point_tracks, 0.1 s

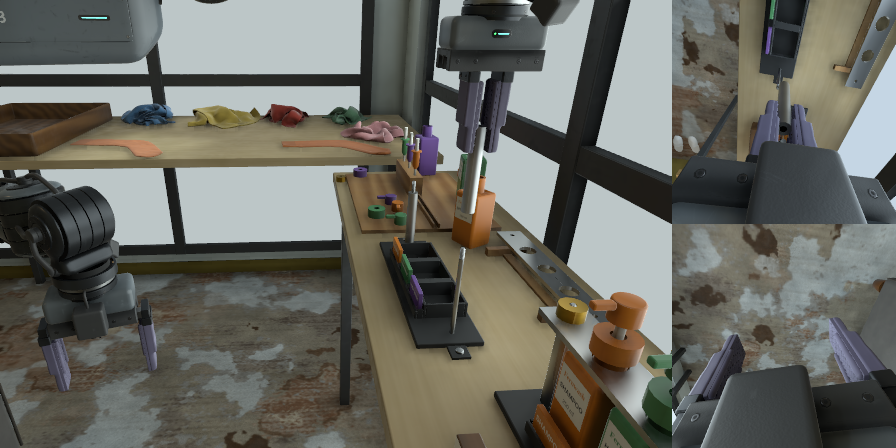R -300 188 595, -1 92 40, -93 14 -34, 94. L 155 -93 496, -1 91 40, 100 -2 6, 15. Base. Camera 1163, 1 -92 -40
0: (88.5, 287.6, 0.547)
1: (153.7, 355.5, 0.615)
2: (58.5, 376.8, 0.576)
10: (492.5, 18.6, 0.448)
11: (491.9, 138.2, 0.497)
12: (460.6, 138.5, 0.495)
base: (0.000, 0.000, 0.000)

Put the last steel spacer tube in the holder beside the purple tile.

0: (88.5, 287.3, 0.548)
1: (153.8, 355.0, 0.615)
2: (58.6, 376.4, 0.576)
10: (490.4, 38.6, 0.438)
11: (487.6, 158.9, 0.486)
12: (461.0, 159.2, 0.484)
